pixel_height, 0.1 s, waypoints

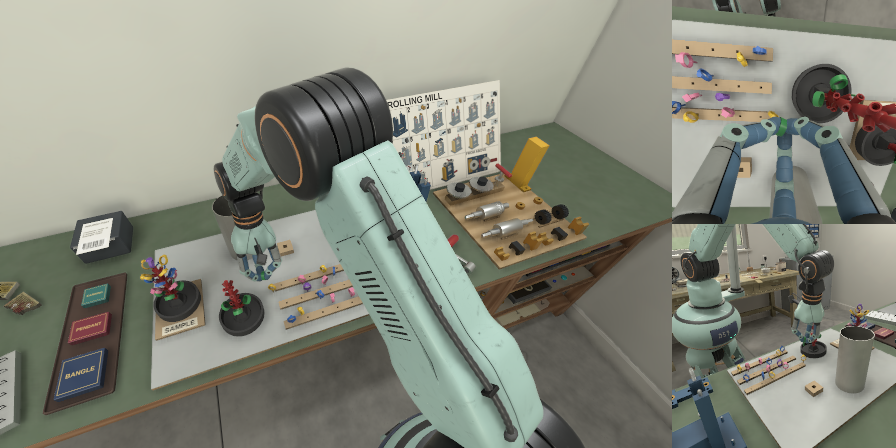R -175 628 429, 4 98 -21, -99 6 10, 0, tips 0 -9 146, 5 4 146, -6 5 146. Base. Camera 736, 0 73 69, 100 0 0

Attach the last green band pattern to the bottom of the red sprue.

R251274106481553495500t500508496i492494495m509494494 B500500500
